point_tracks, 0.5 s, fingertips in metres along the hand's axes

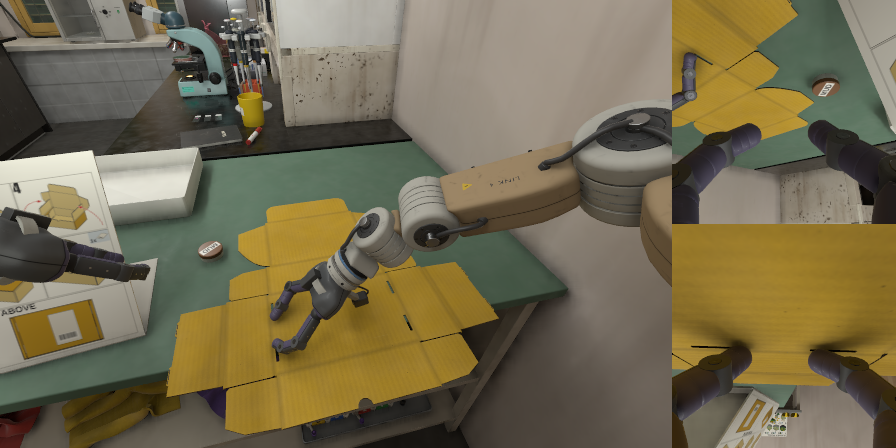R -96 173 506, -69 65 31, 22 60 -77, 36, tips 0 -29 145, 0 24 144. L -271 52 396, 25 24 94, -92 -24 31, 30, tips 0 24 146, 0 -23 146. Base. Head -12 38. Camera 462, 0 -79 -62
0: (326.7, 285.1, 0.468)
1: (275.6, 313.9, 0.527)
2: (278.3, 343.5, 0.484)
3 thumb: (0.000, -0.029, 0.145)
4 index: (0.000, 0.024, 0.144)
10: (7.8, 247.9, 0.284)
11: (110.8, 257.8, 0.404)
12: (138.4, 268.8, 0.388)
13 thumb: (0.000, 0.024, 0.146)
14 index: (0.000, -0.023, 0.146)
base: (0.000, 0.000, 0.000)
head: (-0.208, 0.661)

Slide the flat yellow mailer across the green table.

0: (326.1, 280.1, 0.468)
1: (274.6, 303.8, 0.537)
2: (278.2, 345.6, 0.475)
3 thumb: (0.000, -0.038, 0.146)
4 index: (0.000, 0.039, 0.147)
10: (7.7, 248.1, 0.284)
11: (110.6, 257.9, 0.404)
12: (138.4, 269.0, 0.388)
14 index: (0.000, -0.024, 0.147)
